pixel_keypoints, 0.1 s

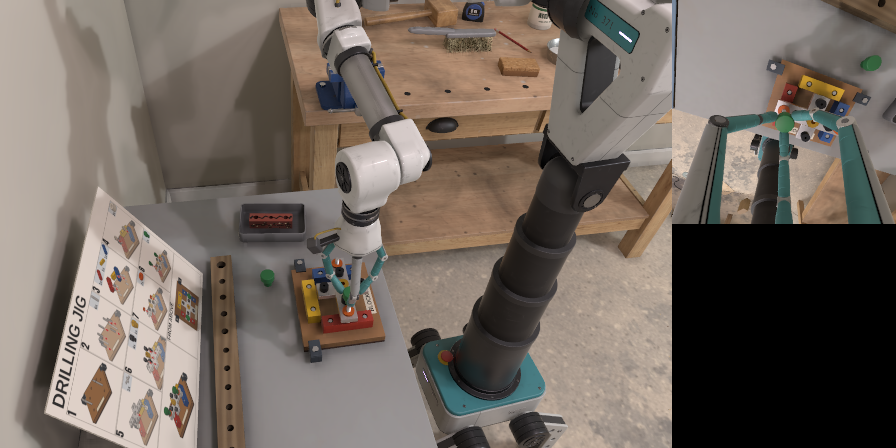R 27 127 1027, -5 70 71, 1 -71 70, 24, tips 0 -17 199, 16 10 199, -17 10 199. Camera 944, 5 -70 -72

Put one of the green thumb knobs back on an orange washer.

R519539501514612507514594496t500507498i489493496m510494497
